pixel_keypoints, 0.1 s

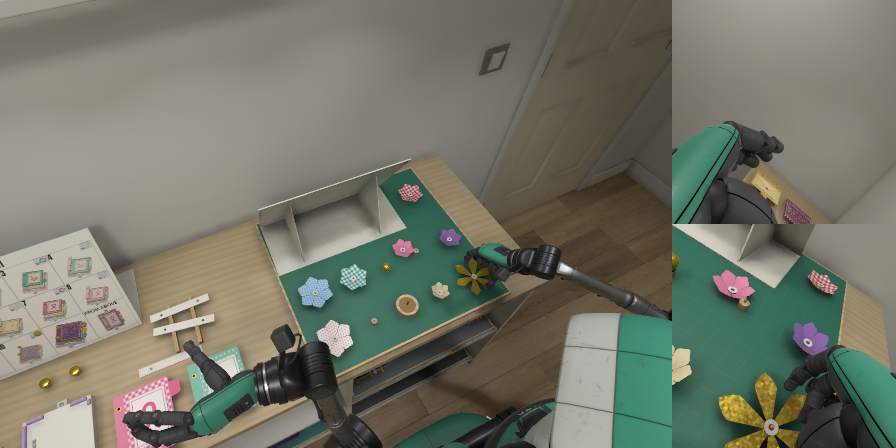R 391 136 1075, -14 63 76, -42 -74 53, 50, tips 15 2 124, 15 91 125, 6 43 74, -10 41 66, -22 39 60. L -249 228 560, -91 -22 35, 41 -64 65, 96, tips 15 12 123, 21 -106 124, 4 -106 125, -13 -107 122, -28 -104 102. Base. Camera 1829, -2 -59 -81

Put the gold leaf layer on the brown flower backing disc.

R656539511644589512630562508t500502500i500498500m500500500r500500500l500500500 B500500500
